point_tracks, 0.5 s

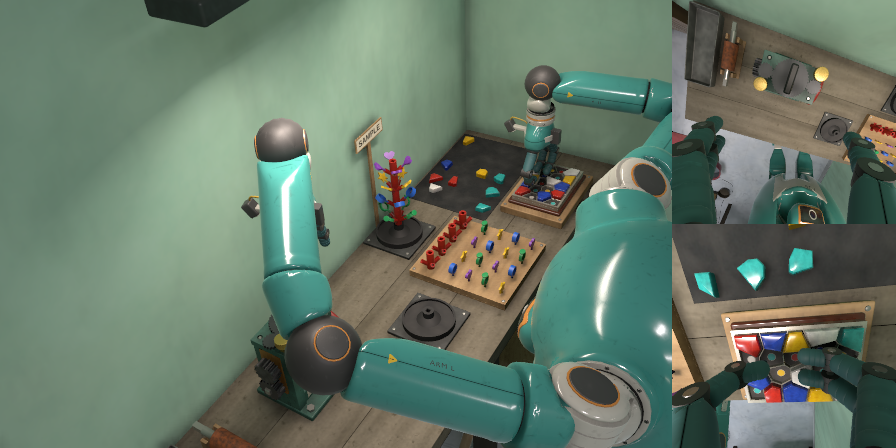R 455 -104 1659, 12 80 59, 60 -53 60, 27, tips 0 -23 130, 12 21 131, -12 21 131. L -44 71 1148, 13 77 63, 34 -63 70, 126, tips 0 75 145, 12 -74 147, -12 -74 147. Base. Camera 1080, -13 -77 -63
0: (538.9, 130.4, 1.589)
1: (531.9, 182.0, 1.645)
2: (540.9, 171.9, 1.673)
3: (0.000, -0.023, 0.130)
4: (0.012, 0.021, 0.131)
5: (-0.012, 0.021, 0.131)
10: (294.2, 208.7, 1.073)
11: (323.0, 238.2, 1.199)
12: (289.0, 301.5, 1.097)
13: (0.000, 0.075, 0.145)
14: (0.012, -0.074, 0.147)
15: (-0.012, -0.074, 0.147)
base: (0.000, 0.000, 0.000)

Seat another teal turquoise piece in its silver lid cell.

0: (490.1, 153.1, 1.593)
1: (491.6, 203.2, 1.650)
2: (488.0, 191.3, 1.685)
3: (0.000, -0.022, 0.130)
5: (-0.012, 0.020, 0.131)
10: (293.9, 208.8, 1.073)
11: (322.8, 238.3, 1.200)
12: (288.8, 301.5, 1.097)
